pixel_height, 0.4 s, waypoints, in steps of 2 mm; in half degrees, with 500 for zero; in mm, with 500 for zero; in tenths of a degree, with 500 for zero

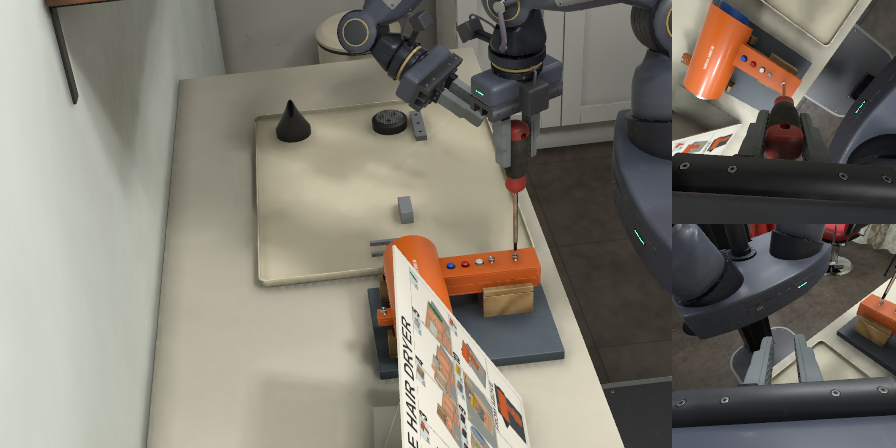R 144 871 1485, 76 44 -49, -54 0 -84, 22. L 165 787 1236, 0 100 0, 86 0 51, 31. Base. Camera 1810, -5 58 81, 100 9 0

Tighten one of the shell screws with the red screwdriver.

R479112469500500500500 L515153510500499500469
